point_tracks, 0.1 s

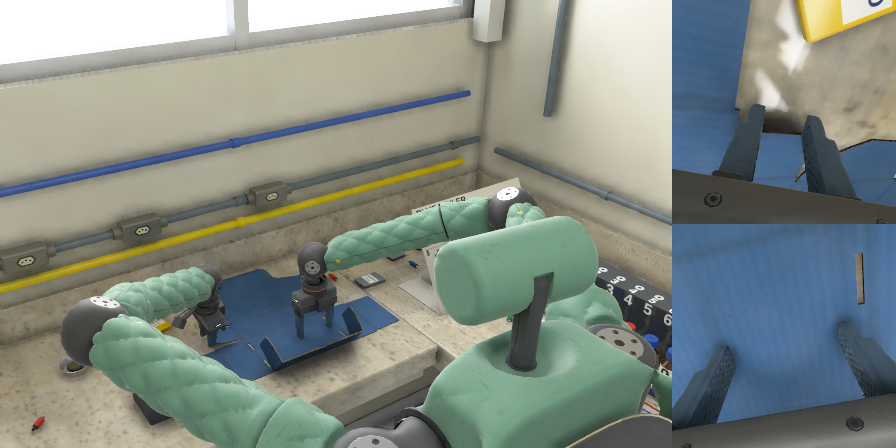R -56 276 1922, -1 89 45, 82 -25 52, 80. L -328 290 1863, -8 72 69, -59 -59 56, 30. Base. Camera 1121, 1 -89 -45
0: (313.6, 288.6, 1.868)
1: (297.9, 333.6, 1.896)
2: (329.4, 321.3, 1.948)
10: (204.8, 305.8, 1.781)
11: (202.3, 329.5, 1.877)
12: (211.8, 342.7, 1.849)
base: (0.000, 0.000, 0.000)

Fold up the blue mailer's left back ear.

0: (313.3, 293.7, 1.873)
1: (297.7, 338.5, 1.901)
2: (329.1, 326.1, 1.953)
10: (203.4, 305.5, 1.778)
11: (204.0, 327.7, 1.878)
12: (214.1, 340.5, 1.851)
